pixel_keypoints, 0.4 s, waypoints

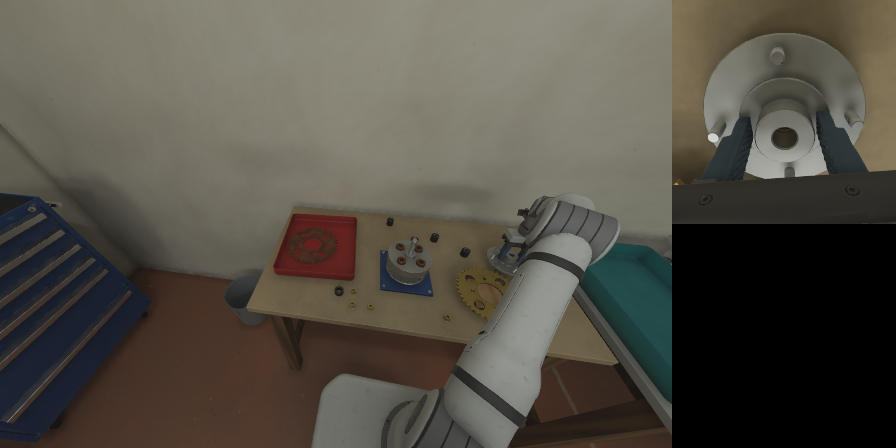R 647 122 832, 0 74 67, 99 10 -11, 52. Base. Head 10 42. Camera 703, 0 -74 -67

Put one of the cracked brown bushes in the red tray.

R691500463660535467682538466 E499500
